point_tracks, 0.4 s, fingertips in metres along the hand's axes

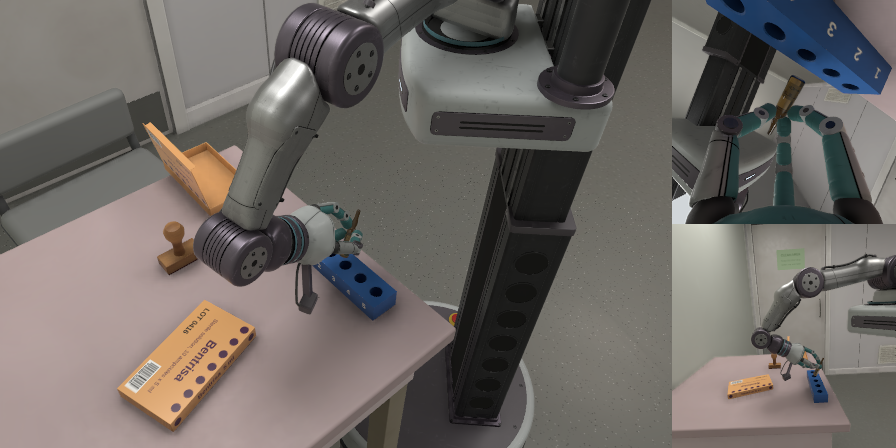R 14 8 824, 55 -8 83, -74 -51 44, 9, tips 0 -16 123, 10 6 123, -6 3 124. Camera 1563, 0 -71 -70
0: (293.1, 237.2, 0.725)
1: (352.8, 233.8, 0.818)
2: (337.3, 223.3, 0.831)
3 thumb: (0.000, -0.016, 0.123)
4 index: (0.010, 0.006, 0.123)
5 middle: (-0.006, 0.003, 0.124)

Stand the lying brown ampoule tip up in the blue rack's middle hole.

0: (293.4, 238.9, 0.727)
1: (350.4, 233.5, 0.822)
2: (339.8, 226.3, 0.831)
3 thumb: (0.000, -0.010, 0.121)
4 index: (0.009, 0.005, 0.122)
5 middle: (-0.003, -0.001, 0.121)
